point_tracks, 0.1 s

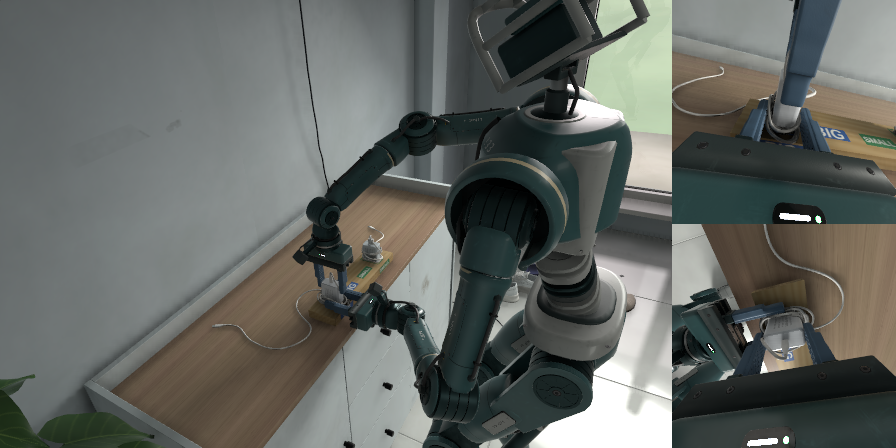R -10 151 1192, 9 85 52, -85 -21 48, 53. L -2 189 1211, -84 -17 52, 53 -46 71, 44. Base. Camera 809, -8 -86 -50
0: (326.2, 244.0, 1.129)
1: (343.5, 287.7, 1.174)
2: (318.9, 279.8, 1.209)
10: (376.2, 310.0, 1.149)
11: (340.9, 290.6, 1.234)
12: (327.5, 305.0, 1.188)
base: (0.000, 0.000, 0.000)

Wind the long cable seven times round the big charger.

0: (326.3, 245.0, 1.130)
1: (342.1, 288.1, 1.178)
2: (320.5, 281.2, 1.209)
10: (377.1, 309.8, 1.150)
11: (341.6, 290.7, 1.235)
12: (328.4, 304.9, 1.190)
